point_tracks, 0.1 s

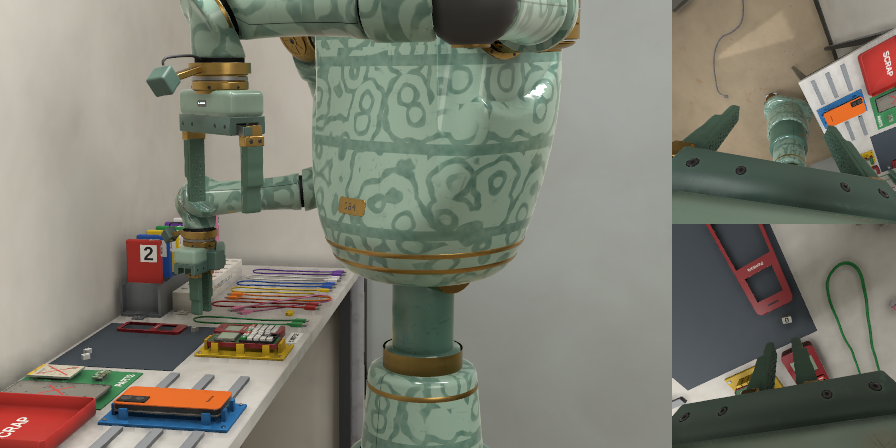R -259 159 1832, 0 99 16, 41 -15 90, 21. L -130 -32 1091, 0 99 16, -61 -12 78, 110. Base. Camera 503, 0 -99 -16
0: (199.0, 244.3, 1.813)
1: (194.8, 308.1, 1.813)
2: (206.3, 303.3, 1.850)
10: (219.3, 89.8, 1.072)
11: (193.5, 189.9, 1.142)
12: (252.6, 201.5, 1.040)
base: (0.000, 0.000, 0.000)

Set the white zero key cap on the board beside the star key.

0: (192.1, 252.6, 1.833)
1: (187.6, 315.6, 1.834)
2: (199.6, 310.8, 1.870)
10: (219.4, 89.9, 1.072)
11: (193.6, 190.1, 1.142)
12: (252.7, 201.6, 1.040)
